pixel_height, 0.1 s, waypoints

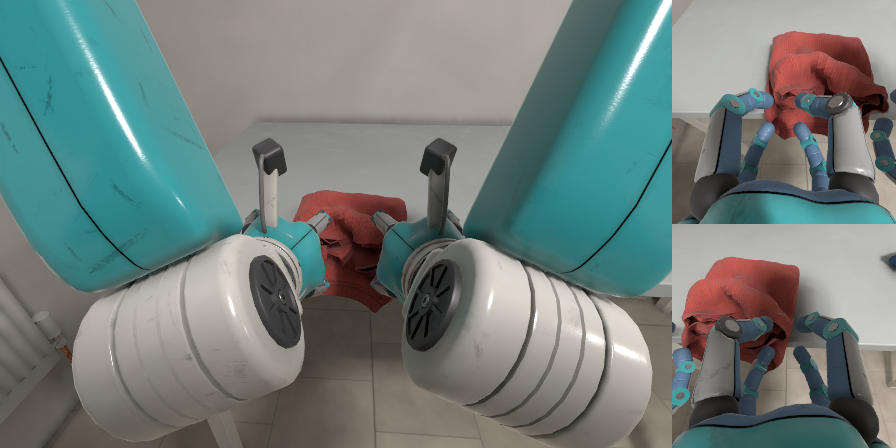R 81 204 279, 4 43 90, 71 62 -33, 35, tips 0 -24 123, 24 0 123, 0 24 123, -24 0 123. L -48 206 281, 4 44 90, 72 -63 27, 34, tips 0 23 123, 24 0 123, 0 -24 123, -24 0 123. Base. Head 0 32. Camera 275, 0 53 85, 100 0 0

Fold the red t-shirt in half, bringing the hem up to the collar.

R409246077492500500501t500500500i501500500m500500500r500500500 L290246076492500501501i501500500m500500500r500500500 B501500500 E500501
